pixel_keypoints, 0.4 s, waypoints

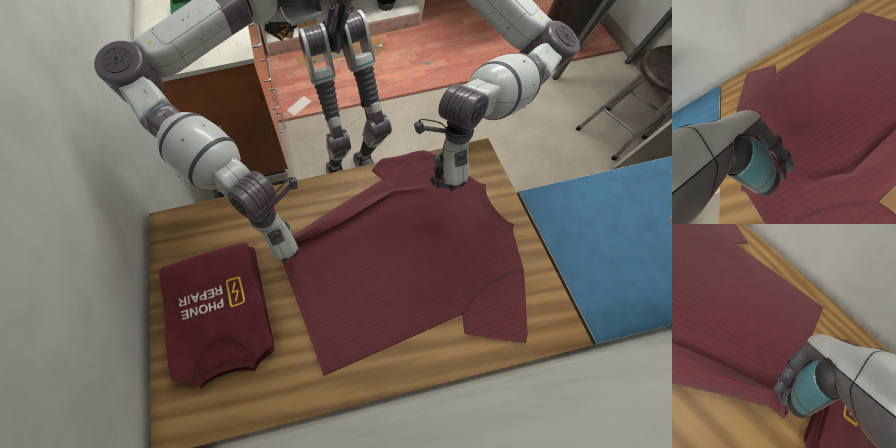R -145 51 996, -9 8 99, 38 92 -4, 0, tips 21 58 149, 32 66 153, 6 66 153. L 294 -137 1001, -8 7 99, -37 -93 3, 0, tips 18 -61 146, 32 -61 153, 4 -66 155. Base. Camera 1801, -5 -40 -92

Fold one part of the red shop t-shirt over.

R447523500448520500450529500t505525487i497481491m501491495 L617415501t501503501i500498500m501502499 B500500500
